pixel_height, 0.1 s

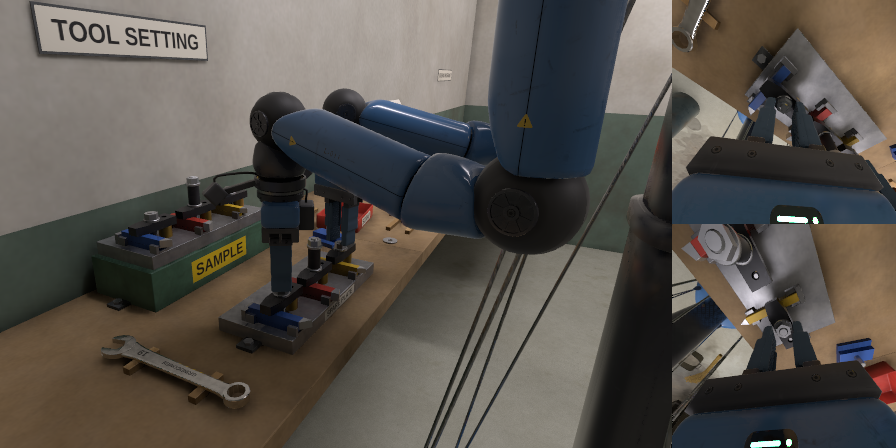R 16 289 762, 0 100 0, -75 0 67, 26. L -72 288 582, 0 100 0, -10 0 99, 26. Base. Camera 375, 1 33 94, 100 -3 0

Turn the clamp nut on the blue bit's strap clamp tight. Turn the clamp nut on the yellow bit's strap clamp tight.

R346221105500500500534 L277262114500500500500 B500500500
